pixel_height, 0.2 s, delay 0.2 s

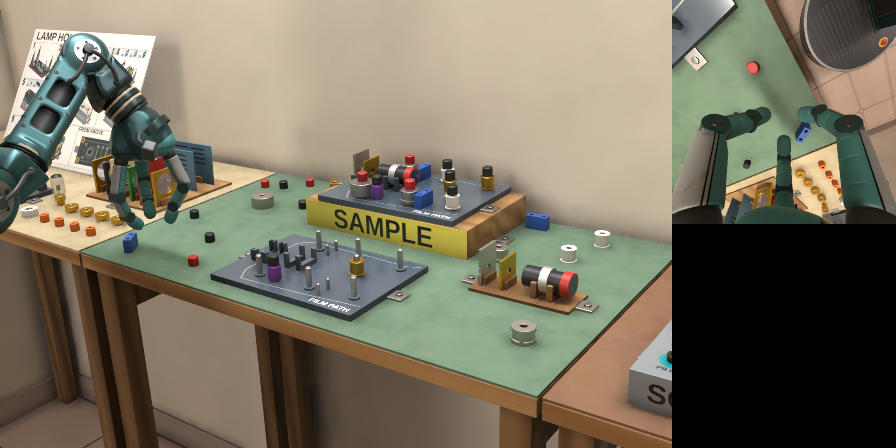R -300 411 1199, 1 100 0, -98 1 17, 37, tips 0 -27 152, 24 14 153, -23 13 152. Base. Camera 480, -2 35 94, 100 6 0

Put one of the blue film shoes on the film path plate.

R126217053501490501501t500500500i500500499m500500500
